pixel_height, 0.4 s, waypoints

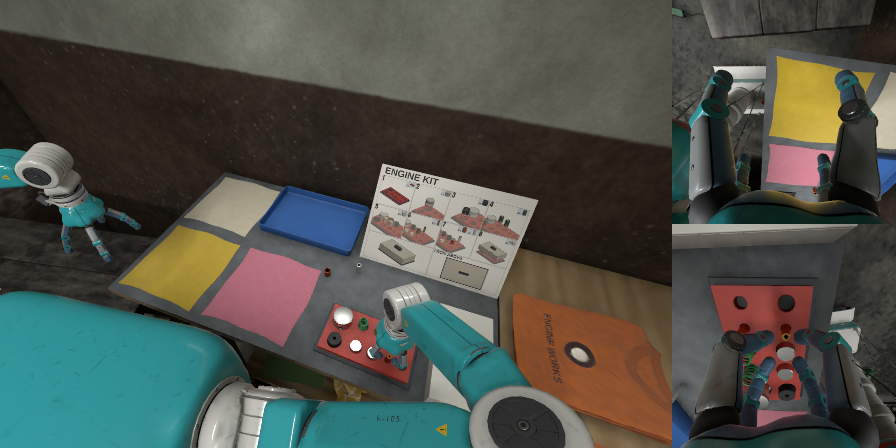R 145 709 274, 1 100 0, -92 1 -40, 33, tips 0 -23 123, 24 0 124, 0 23 124, -23 0 123. L -553 580 490, 0 100 0, -54 0 84, 126, tips 0 73 123, 73 0 123, 0 -73 123, -73 0 123. Base. Camera 782, 2 72 69, 100 -3 0

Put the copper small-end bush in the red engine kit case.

R354298083500500500501t500500500i500500500m500501499
